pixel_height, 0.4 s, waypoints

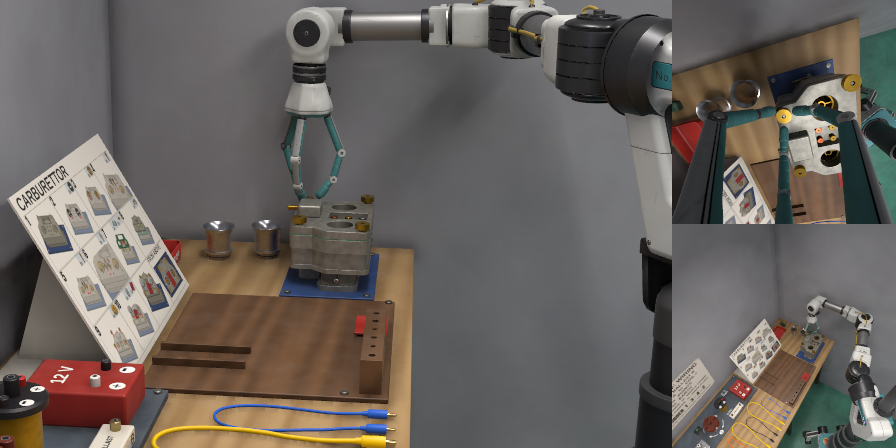R -41 515 1959, 0 100 0, 65 0 -76, 30, tips 0 -21 199, 18 10 199, -19 11 199. Base. Camera 644, 1 28 96, 100 -2 0

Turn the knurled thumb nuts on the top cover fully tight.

R306197120500500500490t500502500i493497500m502499501 B500500500
